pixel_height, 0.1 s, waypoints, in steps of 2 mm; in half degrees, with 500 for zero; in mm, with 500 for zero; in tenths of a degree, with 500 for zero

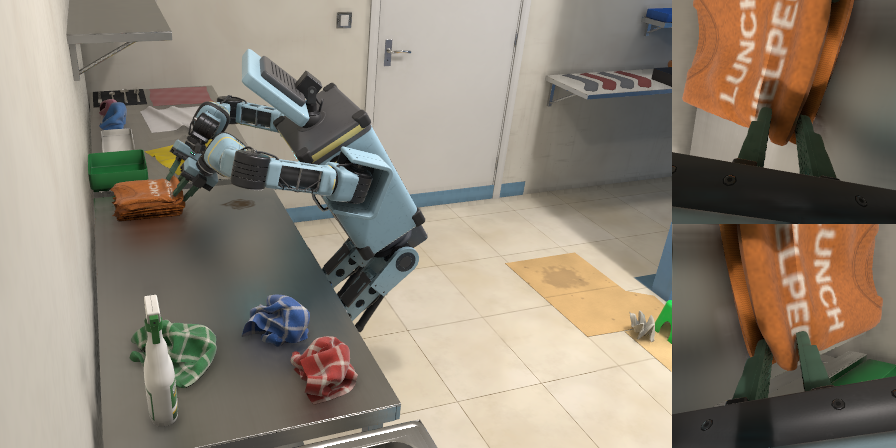R -510 921 2055, -49 78 -38, -73 -61 -31, 26. L -463 922 1939, -65 76 2, 73 62 29, 26. Base. Camera 1887, 2 46 89, 100 -3 0

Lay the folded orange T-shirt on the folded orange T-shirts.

R172178484500500499500 L180193484500500499500 B501501500
